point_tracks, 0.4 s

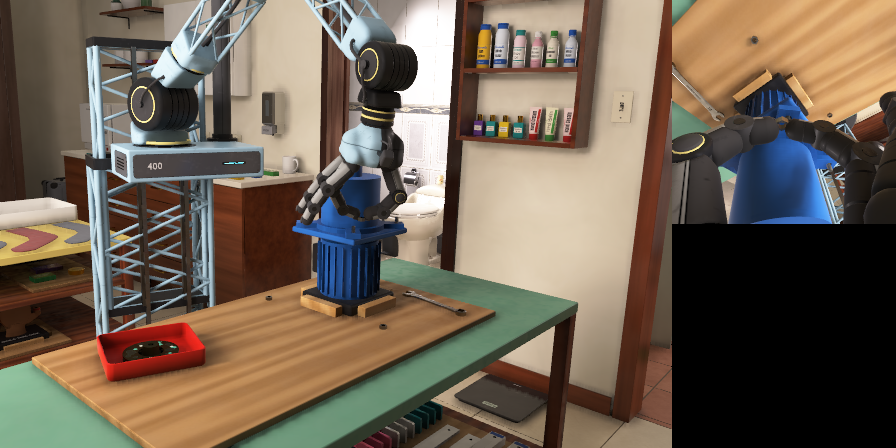R 46 -13 1153, -15 93 32, -98 -9 -20, 6, tips 0 -17 158, 30 104 171, 0 12 161, -30 106 171. Base. Camera 1240, 2 -98 -21
0: (370.2, 153.8, 1.115)
1: (365.9, 216.7, 1.156)
2: (352.7, 215.4, 1.151)
3: (0.000, -0.017, 0.158)
4: (0.030, 0.104, 0.171)
5: (0.000, 0.012, 0.161)
6: (-0.030, 0.106, 0.171)
base: (0.000, 0.000, 0.000)

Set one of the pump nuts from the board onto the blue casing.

0: (364.9, 151.8, 1.125)
1: (358.7, 213.7, 1.167)
2: (348.4, 212.7, 1.163)
3: (0.000, -0.014, 0.157)
4: (0.030, 0.104, 0.172)
5: (0.000, 0.008, 0.159)
6: (-0.030, 0.104, 0.172)
